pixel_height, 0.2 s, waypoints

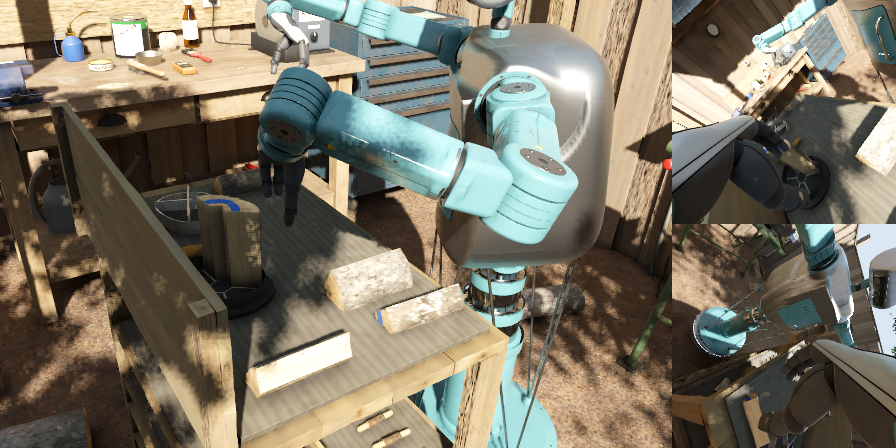R -116 379 1487, -27 91 -31, 78 2 -63, 61, tips 15 9 125, 21 84 125, 4 85 126. L -70 384 771, -5 99 12, 33 13 -93, 60, tips 15 -9 125, 21 -84 126, 4 -84 125. Base. Camera 620, 1 48 88, 100 -2 0

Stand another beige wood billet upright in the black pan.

R285071241500500500501t500500500i500500501m500501500 L306222223503492500501t500500500i500500500m500500500 B500500500
